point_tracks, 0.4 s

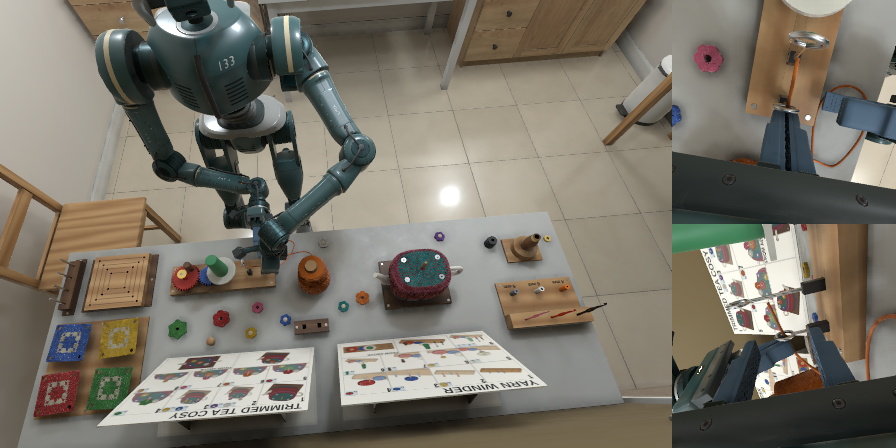R -232 80 1052, 9 93 -36, 0 37 93, 50. L -202 121 1027, -24 46 86, -8 -89 45, 2. Base. Camera 1052, -2 -44 -90
0: (257.7, 213.1, 1.095)
1: (255.7, 246.0, 1.019)
2: (260.4, 252.8, 1.084)
10: (270.0, 247.9, 0.924)
11: (266.7, 260.5, 1.031)
12: (266.6, 267.5, 1.022)
base: (0.000, 0.000, 0.000)

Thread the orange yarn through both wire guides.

0: (256.8, 217.4, 1.087)
1: (255.6, 252.2, 1.023)
2: (258.8, 256.4, 1.065)
10: (270.0, 247.8, 0.924)
11: (266.6, 260.8, 1.031)
12: (266.5, 267.2, 1.022)
